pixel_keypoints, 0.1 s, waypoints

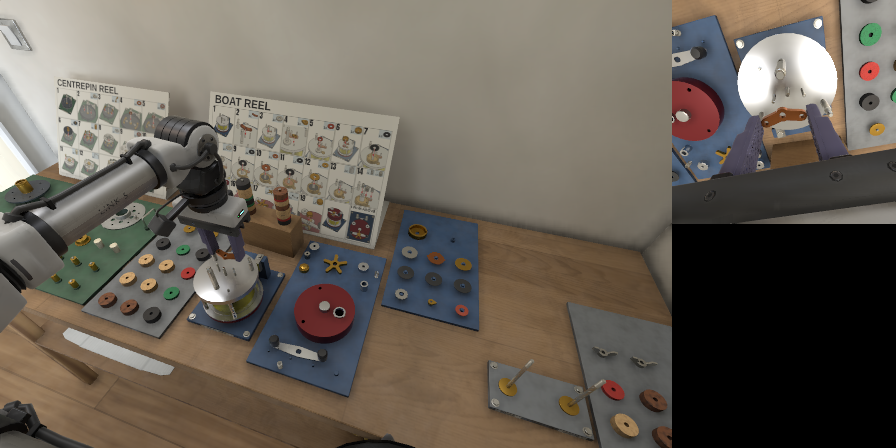R -206 49 602, 1 73 68, -95 -21 23, 46. Base. Head 18 43. Camera 602, 0 -73 -68

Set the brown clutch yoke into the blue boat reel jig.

R368476517400554516372543513 B500500500 E499500
